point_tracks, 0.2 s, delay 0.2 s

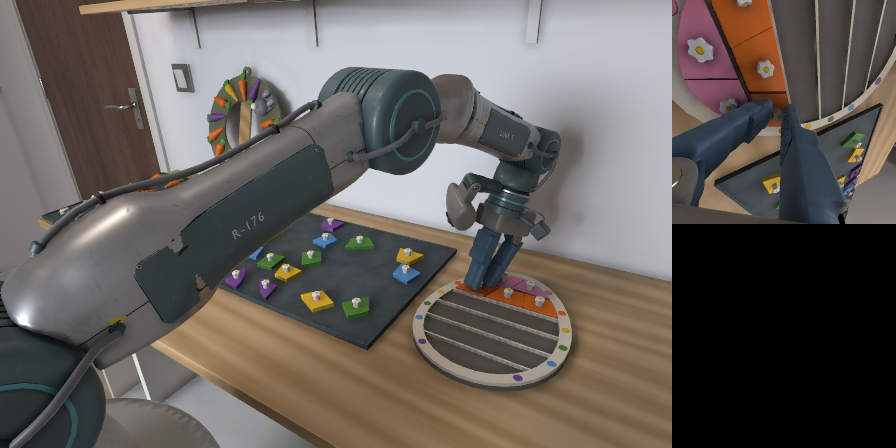R 251 103 820, -27 92 28, -88 -12 -46, 16. Base. Camera 496, -7 -90 -43
0: (498.9, 218.6, 0.787)
1: (481.5, 280.7, 0.828)
2: (466.6, 279.5, 0.811)
base: (0.000, 0.000, 0.000)

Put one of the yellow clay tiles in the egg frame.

0: (484.0, 201.7, 0.787)
1: (467.5, 264.3, 0.830)
2: (451.9, 262.6, 0.815)
